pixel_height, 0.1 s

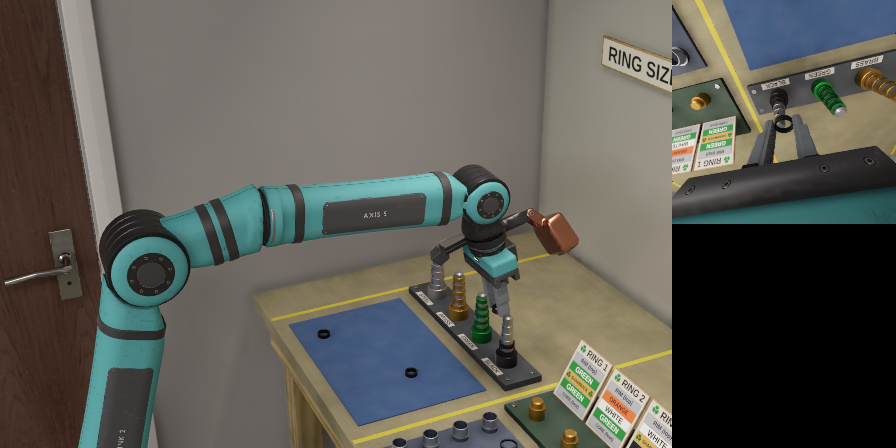R 246 867 1483, 19 98 8, -37 -1 93, 24. Camera 999, -2 43 90, 100 4 0

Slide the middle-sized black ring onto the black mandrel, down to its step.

R506304133500500499490
